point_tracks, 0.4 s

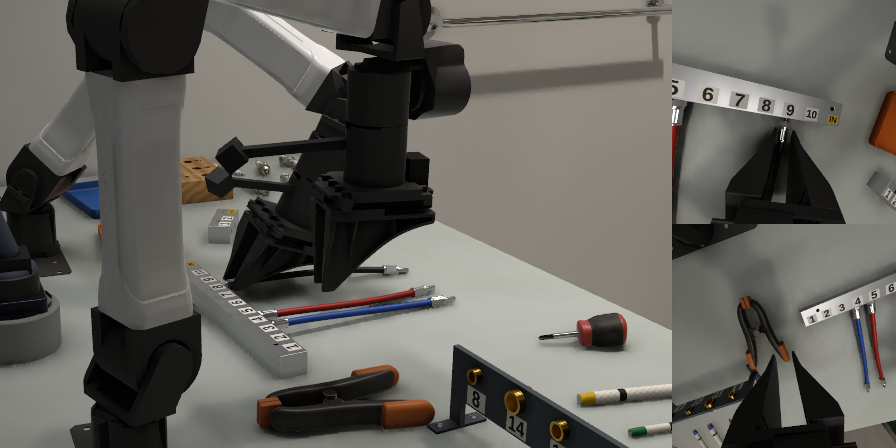R -10 48 1046, -4 96 29, -30 -29 91, 21. L -119 63 1316, -43 87 25, -47 -45 76, 19. Camera 1278, 2 -95 -30
0: (328.6, 149.1, 1.011)
1: (330.4, 281.8, 1.028)
2: (317.5, 267.3, 1.065)
10: (276.6, 187.2, 1.286)
11: (227.2, 268.3, 1.331)
12: (240.5, 284.7, 1.301)

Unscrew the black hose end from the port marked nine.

0: (328.7, 149.2, 1.011)
1: (330.5, 281.9, 1.027)
2: (317.5, 267.3, 1.065)
10: (259.6, 176.5, 1.329)
11: (227.0, 273.1, 1.336)
12: (240.1, 275.9, 1.301)
